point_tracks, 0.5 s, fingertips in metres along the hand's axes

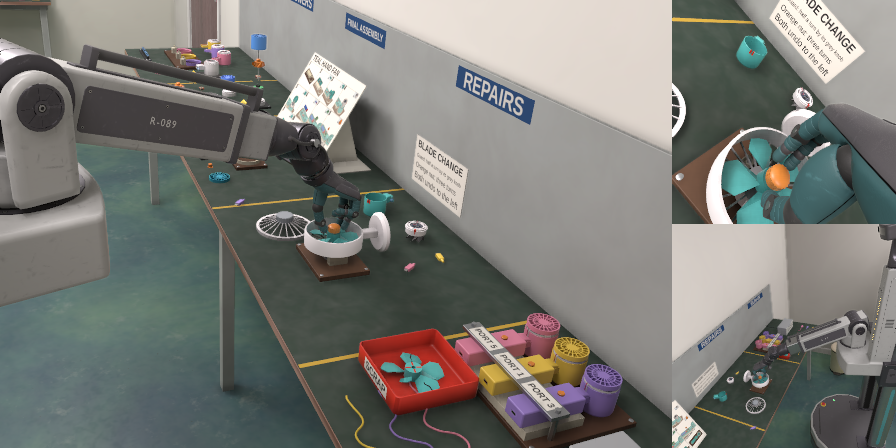R -6 1 1417, -7 90 43, 80 -20 56, 30, tips 15 25 122, 23 70 123, 7 70 123, -8 32 78, -18 33 69. Base. Camera 712, 7 -90 -44
0: (336.6, 169.0, 1.366)
1: (322.5, 226.2, 1.403)
2: (341.9, 221.3, 1.431)
3 thumb: (0.015, 0.025, 0.122)
4 index: (0.023, 0.070, 0.123)
5 middle: (0.007, 0.070, 0.123)
6 ring: (-0.008, 0.032, 0.078)
7 little: (-0.018, 0.033, 0.069)
base: (0.000, 0.000, 0.000)

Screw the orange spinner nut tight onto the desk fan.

0: (337.2, 169.6, 1.365)
1: (333.1, 229.5, 1.394)
2: (333.8, 218.9, 1.439)
5 middle: (0.007, 0.071, 0.123)
7 little: (-0.017, 0.033, 0.071)
